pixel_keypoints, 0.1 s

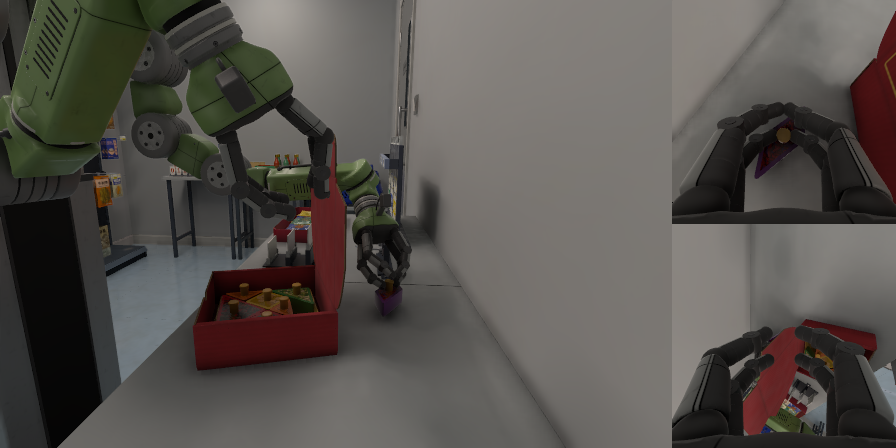R -39 -34 387, 44 76 48, -85 52 -5, 24, tips 18 -20 146, 18 20 147, -18 20 147, -18 -20 146. L 104 100 686, 21 80 -56, -96 6 -28, 0, tips 18 6 146, 18 -7 146, -18 -14 147, -18 15 146. Base. Camera 1083, 1 -97 -23

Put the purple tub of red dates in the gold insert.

R399293500482433500443469500t500500500i500500499m500500501r500500500 L555492507569567508578566508t500498499i500503498m500505498r500495498
